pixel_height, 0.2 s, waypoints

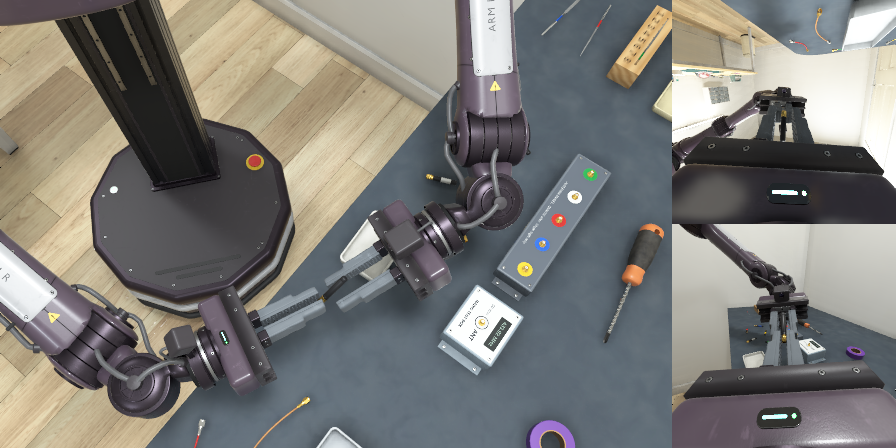R -28 690 194, 89 0 46, 46 -12 -88, 7. L 8 700 212, -85 23 -48, 46 -13 -88, 22. Camera 869, 0 92 40, 100 0 0

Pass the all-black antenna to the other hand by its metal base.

R310301180500500500493 L341290169
